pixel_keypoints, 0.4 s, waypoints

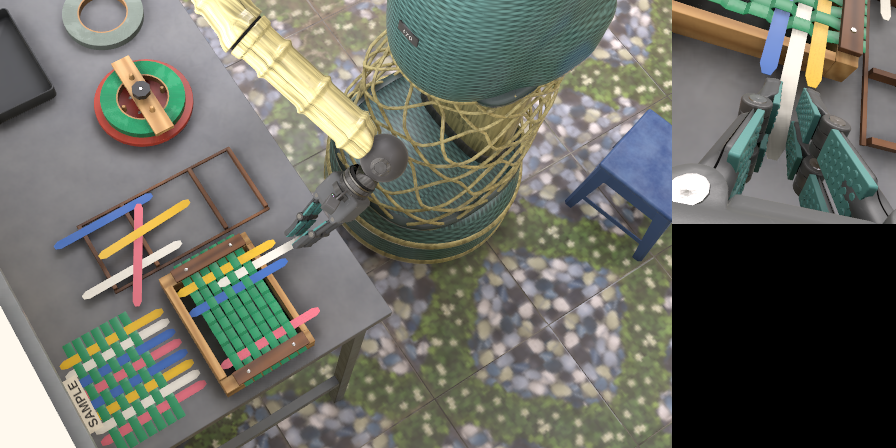R -64 20 1759, -65 60 47, -53 -80 29, 16. Base. Camera 1684, 7 -39 -92

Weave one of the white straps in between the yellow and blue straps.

R489472494452539494444520493 B500500500
